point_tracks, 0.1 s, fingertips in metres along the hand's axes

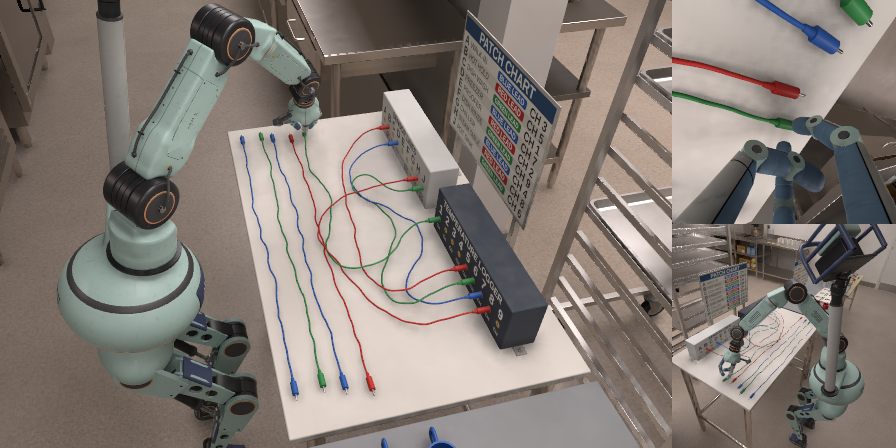R -95 -283 1773, -5 37 93, -11 -92 37, 29, tips 0 28 103, 17 9 147, -17 10 146. Base. Camera 1037, 0 -73 -68
0: (303.1, 104.9, 1.661)
1: (303.8, 134.6, 1.764)
2: (302.4, 120.4, 1.781)
3 thumb: (0.000, 0.028, 0.103)
4 index: (0.017, 0.009, 0.147)
5 middle: (-0.017, 0.010, 0.146)
base: (0.000, 0.000, 0.000)

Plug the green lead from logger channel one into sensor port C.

0: (303.5, 106.5, 1.665)
1: (304.2, 136.0, 1.767)
2: (302.8, 121.9, 1.785)
3 thumb: (0.000, 0.028, 0.102)
5 middle: (-0.017, 0.009, 0.147)
